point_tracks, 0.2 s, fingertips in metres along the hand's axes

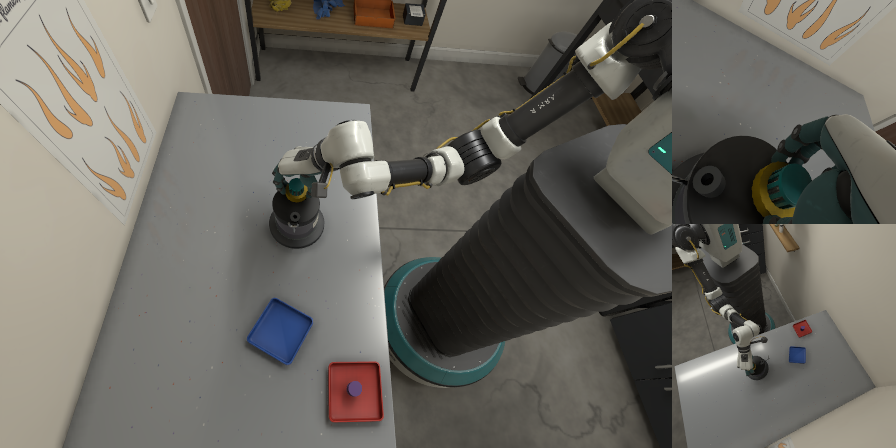R -93 -78 766, -9 47 88, -93 -36 10, 43, tips 10 18 124, 26 74 125, 6 77 126, -10 43 56, -22 42 51. Base. Camera 1605, 9 -47 -88
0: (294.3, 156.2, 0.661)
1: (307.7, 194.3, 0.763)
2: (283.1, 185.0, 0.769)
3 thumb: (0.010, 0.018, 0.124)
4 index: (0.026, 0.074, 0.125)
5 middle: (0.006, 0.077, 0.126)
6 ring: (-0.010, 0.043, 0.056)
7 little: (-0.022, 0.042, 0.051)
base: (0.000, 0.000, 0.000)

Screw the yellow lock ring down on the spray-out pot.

0: (294.6, 155.8, 0.662)
1: (305.5, 192.9, 0.765)
2: (286.1, 185.2, 0.771)
3 thumb: (0.010, 0.017, 0.124)
4 index: (0.026, 0.075, 0.125)
